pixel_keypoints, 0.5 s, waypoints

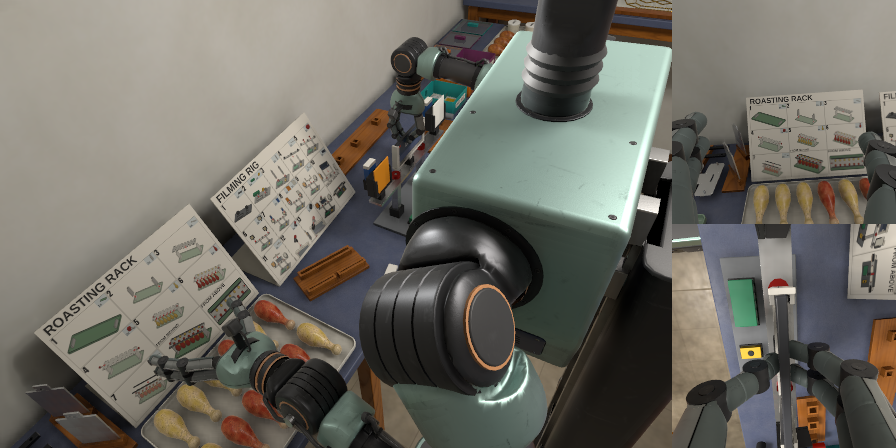R 189 -233 1292, 7 68 73, -83 -37 42, 1, tips 0 -10 145, 12 9 146, -12 9 146. L -213 171 746, -78 -20 59, 60 -53 61, 126, tips 0 75 145, 12 -74 147, -12 -74 147. Base. Camera 1000, -11 -71 -69

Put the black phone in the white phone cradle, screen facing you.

R570314502571373503566370500t500507497i500494498m500493498 L415704500397618500325712500 B500500500
